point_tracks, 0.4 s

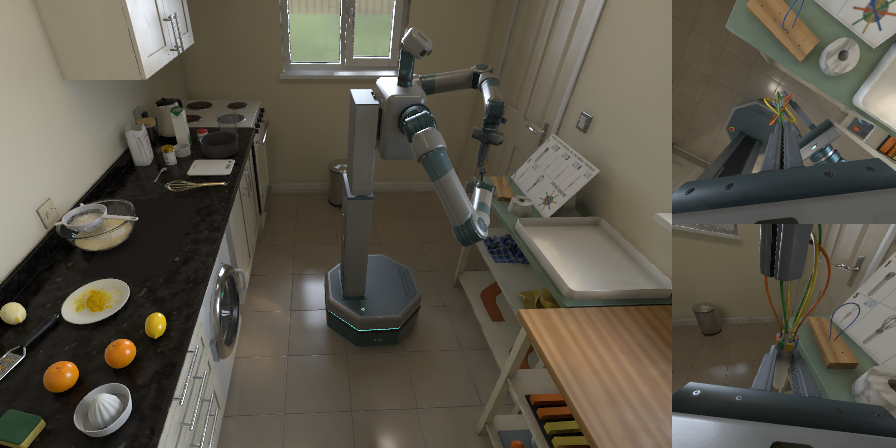R 695 -180 1881, 25 -15 96, 96 18 -22, 24. L 672 -278 1778, -2 81 58, 68 44 -59, 2. Base. Camera 950, 2 -81 -58
0: (478.7, 187.9, 1.767)
1: (471.5, 185.7, 1.886)
2: (480.7, 187.1, 1.876)
10: (485.7, 139.1, 1.708)
11: (481.4, 164.2, 1.771)
12: (477.2, 162.5, 1.784)
base: (0.000, 0.000, 0.000)

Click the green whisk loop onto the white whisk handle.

0: (478.7, 187.8, 1.767)
1: (472.5, 185.8, 1.885)
2: (479.7, 186.9, 1.878)
10: (485.4, 140.2, 1.711)
11: (480.9, 165.1, 1.775)
12: (477.1, 163.6, 1.787)
